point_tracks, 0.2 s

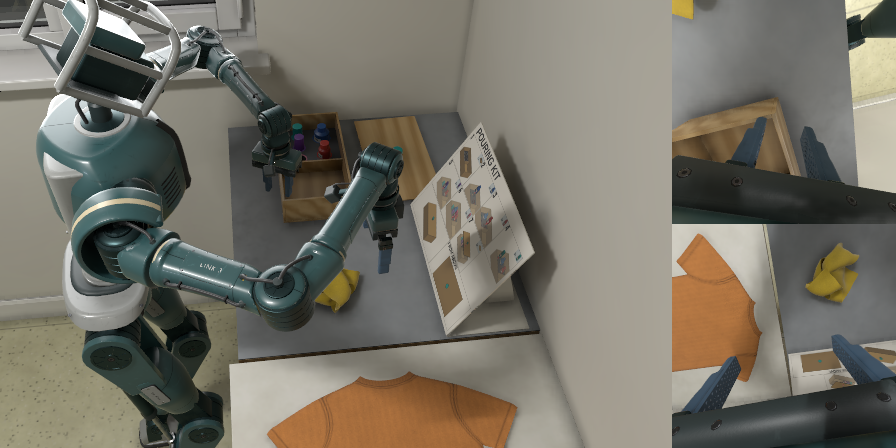R 77 39 1493, -1 69 72, -20 -71 68, 110. L -141 -88 1906, -1 69 72, -93 -26 24, 42. Base. Camera 1421, 1 -69 -72
0: (378.0, 198.7, 1.407)
1: (383.1, 268.5, 1.449)
2: (366.9, 219.6, 1.537)
10: (275.5, 150.3, 1.819)
11: (266.1, 184.2, 1.914)
12: (289.4, 190.5, 1.899)
base: (0.000, 0.000, 0.000)

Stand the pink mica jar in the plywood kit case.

0: (378.0, 199.0, 1.407)
1: (383.1, 268.7, 1.450)
2: (367.0, 219.8, 1.538)
10: (270.1, 165.8, 1.782)
11: (260.5, 199.5, 1.876)
12: (284.8, 206.3, 1.861)
